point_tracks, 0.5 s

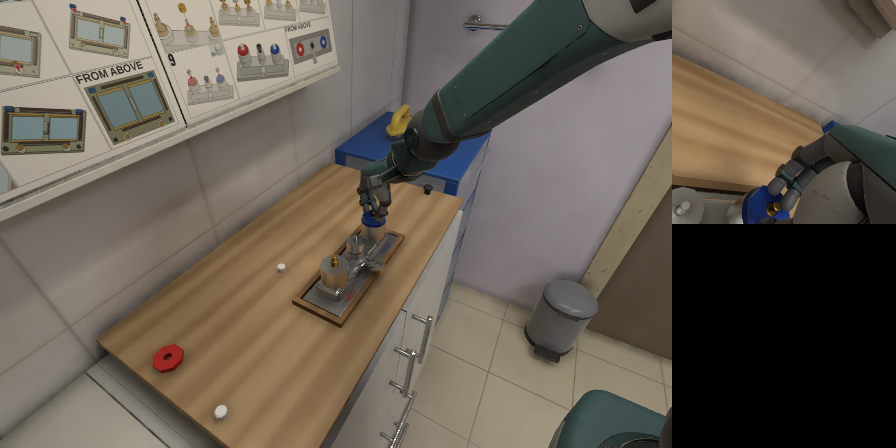R 76 -25 689, 0 78 63, -40 -57 71, 18, tips 15 29 124, 24 65 125, 6 60 122. Base. Camera 553, -2 -80 -61
0: (378.1, 155.8, 0.613)
1: (378.2, 215.7, 0.675)
2: (369.0, 205.2, 0.702)
3: (0.015, 0.029, 0.124)
4: (0.024, 0.065, 0.125)
5: (0.006, 0.060, 0.122)
base: (0.000, 0.000, 0.000)

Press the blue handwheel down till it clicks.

0: (377.8, 145.5, 0.604)
1: (379.0, 208.0, 0.663)
2: (368.3, 196.3, 0.695)
3: (0.015, 0.028, 0.125)
4: (0.024, 0.066, 0.126)
5: (0.006, 0.066, 0.126)
base: (0.000, 0.000, -0.001)
